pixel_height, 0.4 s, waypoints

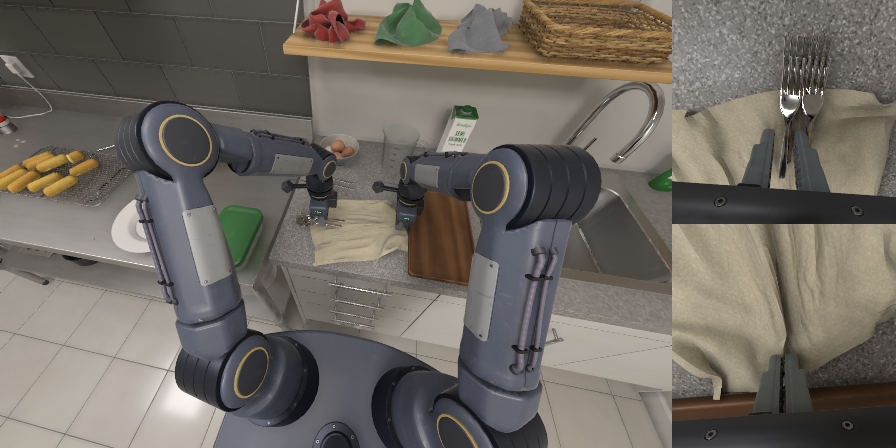R 195 614 444, 0 100 0, 19 0 98, 2. L -42 599 456, 0 100 0, 9 0 100, 17. Base. Head 11 54. Camera 636, 0 81 59, 100 0 0

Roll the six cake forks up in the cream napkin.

R398224022500500500498 L322222021500500500500 B500500500
